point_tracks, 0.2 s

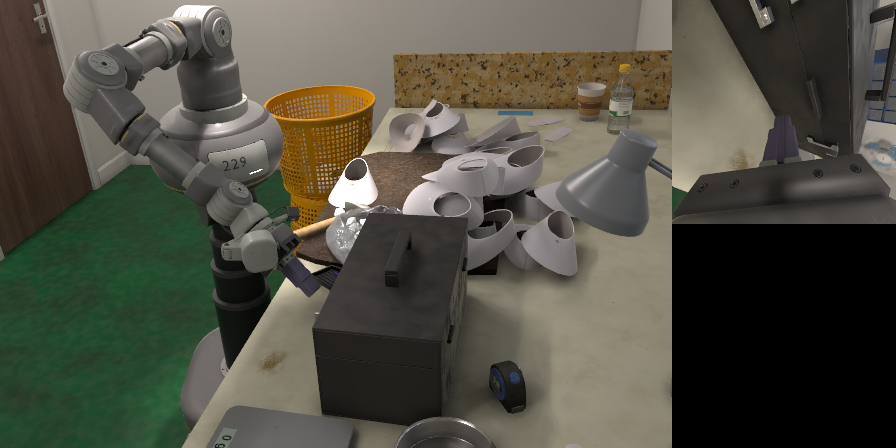R -47 119 1266, 70 71 -9, 49 -56 -67, 0. Camera 798, -8 -89 -46
0: (265.8, 240.7, 1.277)
1: (307.4, 289.2, 1.273)
2: (312.3, 283.9, 1.259)

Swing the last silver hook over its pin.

0: (276.2, 235.1, 1.334)
1: (317.6, 280.0, 1.335)
2: (322.8, 274.5, 1.321)
